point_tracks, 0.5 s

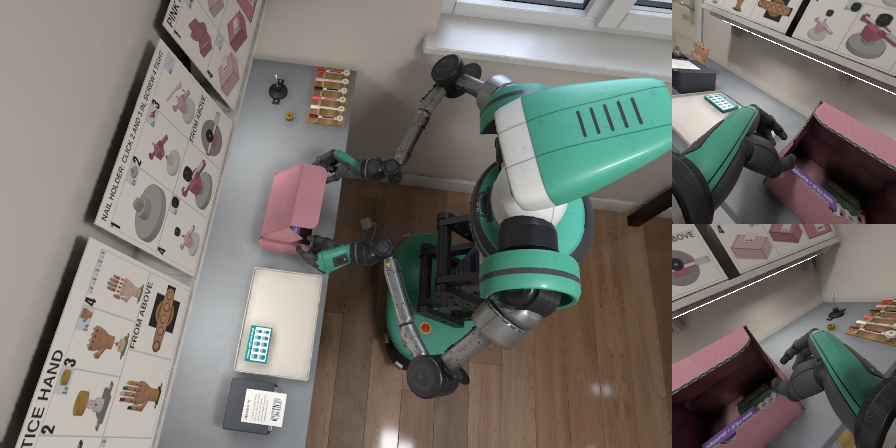R -55 -143 1383, -83 49 26, -47 -87 15, 14, tips 15 26 125, 15 68 126, 6 43 74, -10 40 65, -22 39 59. L -84 53 1300, -71 -34 62, 68 -57 46, 14, tips 15 -26 124, 15 -68 125, 7 -43 73, -10 -40 66, -21 -39 60. Base. Camera 1324, 3 -38 -92
0: (350.6, 152.3, 1.351)
1: (318.8, 179.1, 1.380)
2: (313.4, 169.1, 1.386)
3: (0.015, 0.026, 0.125)
4: (0.015, 0.068, 0.126)
5: (0.006, 0.043, 0.074)
6: (-0.010, 0.040, 0.065)
7: (-0.022, 0.039, 0.059)
10: (335.3, 259.3, 1.225)
11: (308.7, 238.6, 1.308)
12: (299.8, 246.0, 1.292)
13: (0.015, -0.026, 0.124)
14: (0.015, -0.068, 0.125)
15: (0.007, -0.043, 0.073)
16: (-0.010, -0.040, 0.066)
17: (-0.021, -0.039, 0.060)
base: (0.000, 0.000, 0.000)

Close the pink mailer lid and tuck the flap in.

0: (344.7, 121.5, 1.359)
1: (323.0, 159.2, 1.372)
2: (311.2, 146.3, 1.399)
3: (0.015, 0.008, 0.125)
4: (0.015, 0.086, 0.126)
7: (-0.021, 0.039, 0.059)
10: (345.3, 260.6, 1.141)
11: (321.3, 241.7, 1.239)
12: (306.8, 246.7, 1.210)
13: (0.015, -0.017, 0.124)
14: (0.015, -0.076, 0.126)
15: (0.007, -0.043, 0.074)
